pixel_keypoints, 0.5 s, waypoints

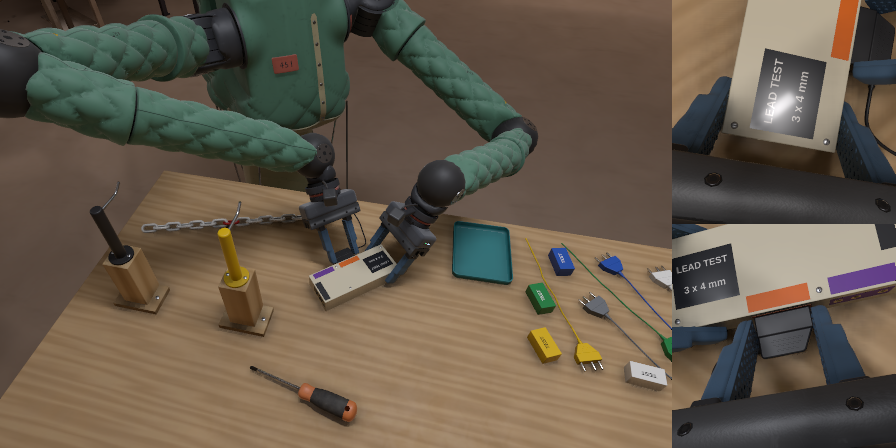R 15 59 957, 29 93 22, -88 35 -31, 41. L 93 81 954, -49 75 43, -47 -65 60, 72. Camera 783, -1 -67 -74

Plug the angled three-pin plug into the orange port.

R488459500516533499495547502 L576493501534539497554580504
